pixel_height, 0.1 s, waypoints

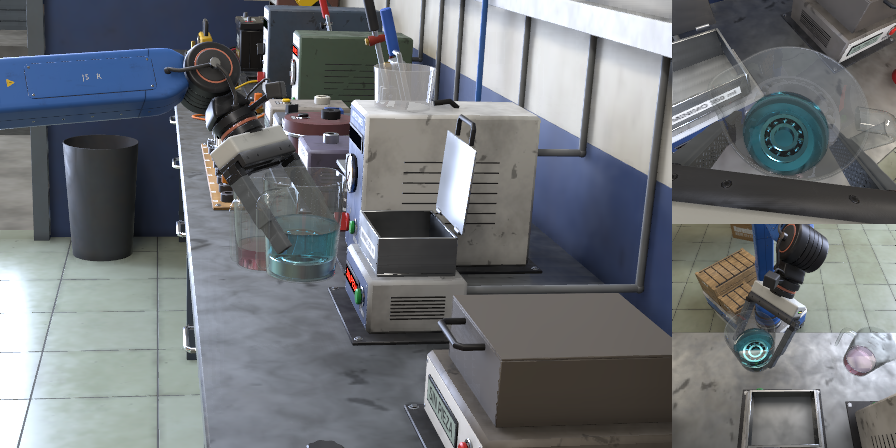R -27 446 1562, 56 75 -34, -52 0 -86, 118. Camera 603, 1 27 96, 100 -4 0

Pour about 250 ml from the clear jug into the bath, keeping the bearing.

R346176245493489502490
